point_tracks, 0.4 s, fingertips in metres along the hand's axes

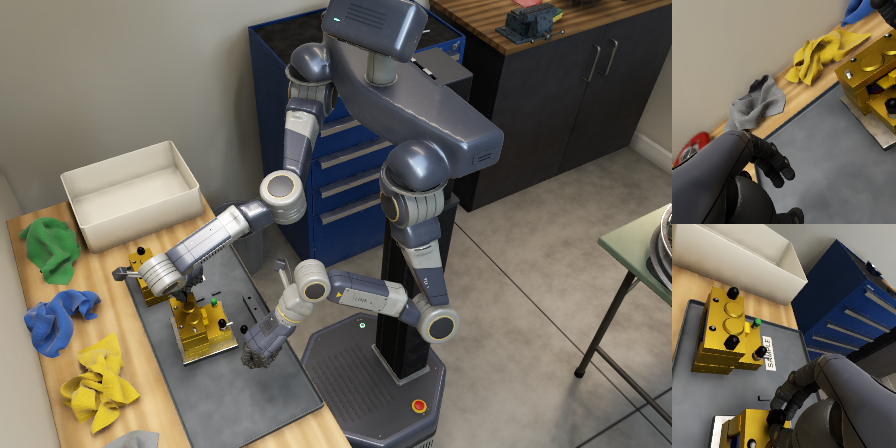R -368 167 1466, -1 70 71, 5 -71 70, 9, tips 13 34 124, 24 59 125, 6 58 124, -10 42 56, -22 42 51. L -155 289 1337, 0 71 71, 88 -34 34, 28, tips 15 -25 124, 23 -68 126, 6 -68 126, -10 -40 66, -22 -39 60. Base. Camera 1272, 0 -71 -71
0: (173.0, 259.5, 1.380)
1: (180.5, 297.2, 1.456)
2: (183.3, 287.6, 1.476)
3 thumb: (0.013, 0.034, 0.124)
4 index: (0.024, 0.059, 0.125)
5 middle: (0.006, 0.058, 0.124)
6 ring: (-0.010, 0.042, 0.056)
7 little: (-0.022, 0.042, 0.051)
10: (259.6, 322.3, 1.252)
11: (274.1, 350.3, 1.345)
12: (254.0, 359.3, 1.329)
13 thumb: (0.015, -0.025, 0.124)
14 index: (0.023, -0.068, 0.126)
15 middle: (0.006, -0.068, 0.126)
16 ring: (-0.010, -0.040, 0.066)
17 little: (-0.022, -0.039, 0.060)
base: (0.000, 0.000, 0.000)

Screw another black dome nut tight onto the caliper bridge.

0: (171.9, 258.6, 1.379)
1: (180.3, 296.6, 1.454)
2: (181.7, 286.5, 1.475)
3 thumb: (0.013, 0.032, 0.124)
4 index: (0.024, 0.061, 0.125)
5 middle: (0.006, 0.059, 0.124)
7 little: (-0.021, 0.042, 0.051)
10: (259.3, 322.3, 1.253)
11: (273.9, 350.4, 1.345)
12: (253.7, 359.3, 1.329)
17 little: (-0.021, -0.039, 0.060)
